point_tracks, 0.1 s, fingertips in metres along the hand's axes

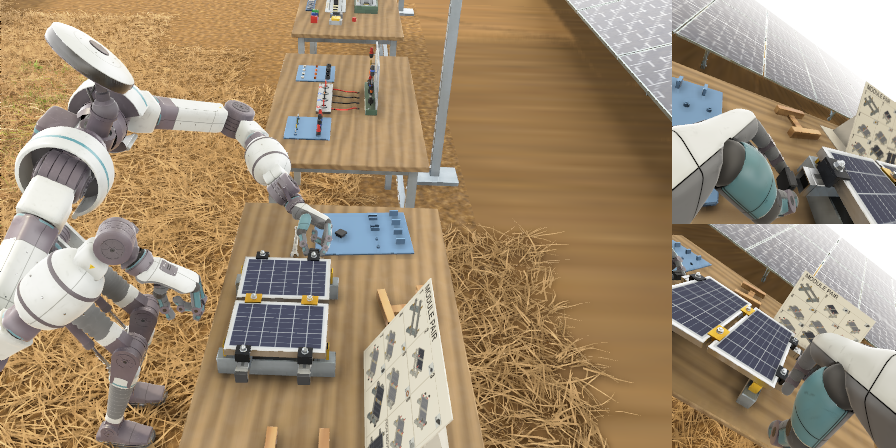R -359 211 1485, -2 83 56, 100 3 -1, 23, tips 21 28 153, 22 89 155, 9 54 93. L -67 82 1937, -5 89 -45, -100 -6 -1, 13, tips 21 -35 153, 23 -82 155, 9 -56 78. Base. Camera 1232, 2 -83 -56
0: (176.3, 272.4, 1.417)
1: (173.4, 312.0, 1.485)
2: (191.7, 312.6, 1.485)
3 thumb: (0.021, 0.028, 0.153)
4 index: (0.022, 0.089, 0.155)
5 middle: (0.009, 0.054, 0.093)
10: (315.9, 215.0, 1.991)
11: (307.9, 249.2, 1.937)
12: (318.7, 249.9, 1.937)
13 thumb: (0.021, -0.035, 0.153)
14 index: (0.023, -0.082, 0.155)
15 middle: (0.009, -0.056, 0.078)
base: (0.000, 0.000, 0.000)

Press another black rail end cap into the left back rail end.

0: (176.5, 272.6, 1.417)
1: (173.5, 312.2, 1.485)
2: (191.9, 312.8, 1.485)
5 middle: (0.009, 0.054, 0.092)
10: (317.8, 217.6, 1.989)
11: (310.1, 251.1, 1.931)
12: (316.6, 251.8, 1.931)
13 thumb: (0.022, -0.043, 0.152)
14 index: (0.024, -0.074, 0.154)
